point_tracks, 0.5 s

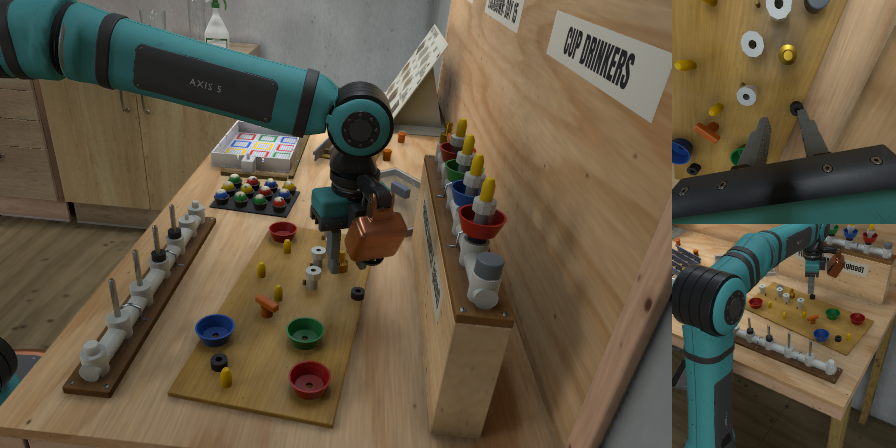R 17 58 778, -6 87 48, 93 -12 34, 35. Camera 496, 6 -87 -48
0: (352.7, 189.7, 0.720)
1: (329.5, 263.8, 0.769)
2: (363.0, 258.6, 0.787)

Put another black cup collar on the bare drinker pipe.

0: (366.5, 192.3, 0.720)
1: (341.8, 265.2, 0.771)
2: (376.1, 261.8, 0.785)
